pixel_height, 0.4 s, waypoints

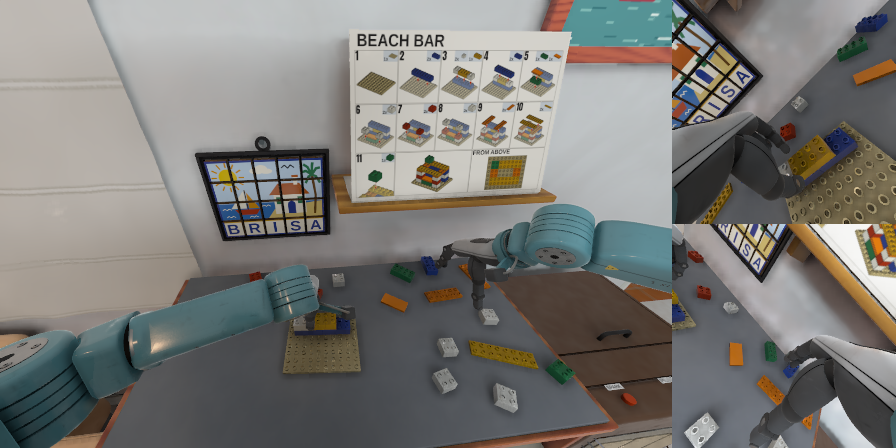R 261 396 366, 0 100 0, -28 0 96, 96, tips 15 -12 123, 21 106 124, 4 106 125. L -56 476 345, 0 100 0, 6 0 -100, 24, tips 16 -18 124, 18 -71 125, 6 -43 66. Base. Head -16 34. Camera 548, 0 56 83, 100 0 0

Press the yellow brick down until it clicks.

R457281152 L321309083500500500502t499500500i497497500m500499508 B500500500 E500500
